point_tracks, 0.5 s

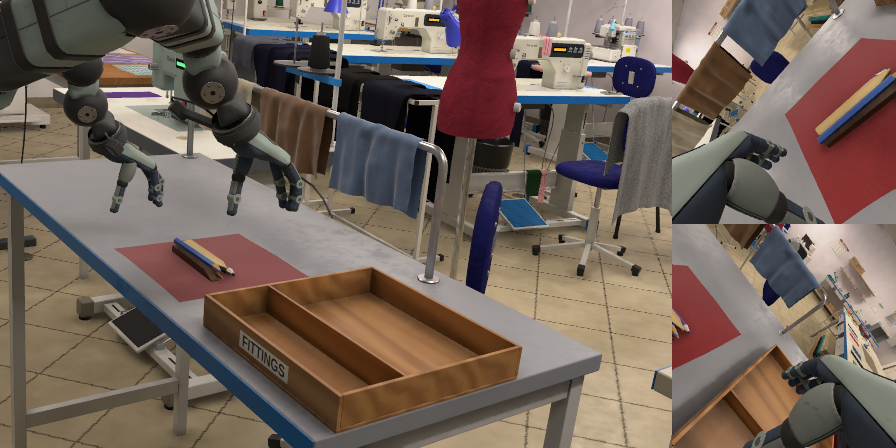R -108 -27 1214, -10 95 29, 78 -11 61, 76, tips 13 -3 105, 18 85 106, 3 85 105, -10 84 102. L -348 -36 1514, -10 95 29, -68 15 -72, 77, tips 13 6 105, 17 -83 106, 3 -86 105, -10 -85 102. Base. Camera 1354, 9 -95 -30
0: (264.4, 119.1, 1.178)
1: (228.7, 206.9, 1.184)
2: (286.0, 200.4, 1.243)
3: (0.013, -0.003, 0.105)
4: (0.018, 0.085, 0.106)
5: (0.003, 0.085, 0.105)
6: (-0.010, 0.084, 0.102)
10: (138.5, 134.7, 1.479)
11: (111.9, 205.8, 1.479)
12: (159.1, 198.6, 1.549)
13: (0.013, 0.006, 0.105)
14: (0.017, -0.083, 0.106)
15: (0.003, -0.086, 0.105)
16: (-0.010, -0.085, 0.102)
base: (0.000, 0.000, 0.000)

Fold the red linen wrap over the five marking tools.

0: (232.9, 135.5, 1.232)
1: (203.5, 219.2, 1.241)
2: (251.5, 212.8, 1.293)
3: (0.013, 0.002, 0.105)
4: (0.017, 0.075, 0.105)
5: (0.003, 0.077, 0.105)
6: (-0.010, 0.078, 0.102)
10: (137.4, 139.5, 1.476)
11: (112.3, 209.9, 1.481)
12: (157.3, 204.0, 1.541)
13: (0.013, 0.001, 0.105)
14: (0.017, -0.082, 0.105)
15: (0.003, -0.079, 0.105)
16: (-0.010, -0.080, 0.102)
